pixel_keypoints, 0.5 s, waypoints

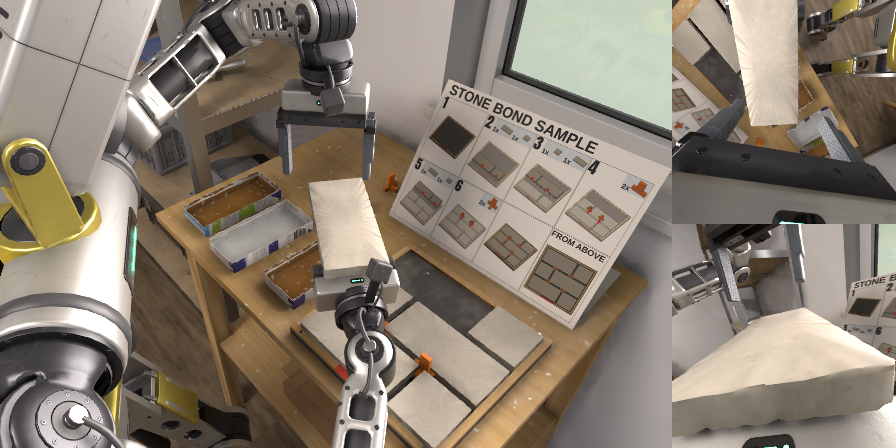R 12 8 768, -15 -77 62, 99 -10 11, 52. L -13 -82 750, -1 82 57, -99 -8 10, 104. Base. Camera 726, 0 -75 -66

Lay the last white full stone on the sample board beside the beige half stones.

R521610499483509499531502499 L509352435465472438552458473 B500500500
